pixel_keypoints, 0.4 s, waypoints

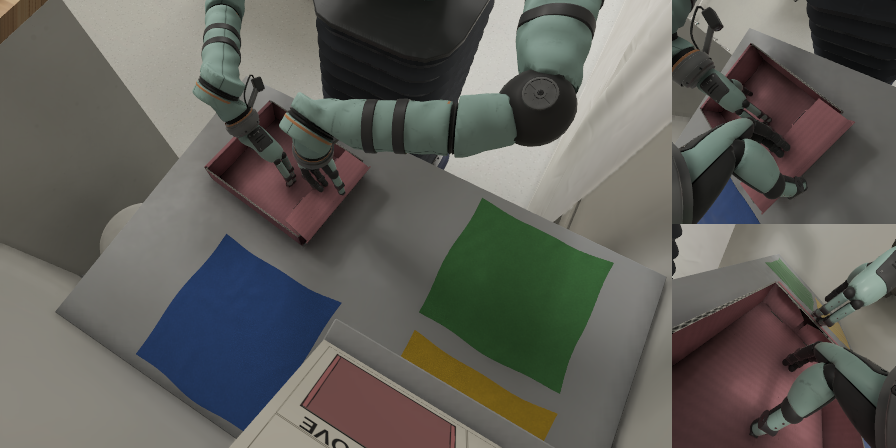R -124 -120 893, 4 38 93, 70 65 -30, 78, tips 13 -6 104, 18 84 105, 3 85 105. L -9 -69 786, 45 62 65, 64 28 -71, 39, tips 13 -13 104, 17 -65 105, 3 -65 106. Base. Camera 1598, -3 -36 -93

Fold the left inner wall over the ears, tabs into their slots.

R430369506426393506457439506t500500499i500500500m499504500 L466377494506454507482439505t500500500i500500500m500498500 B500500500
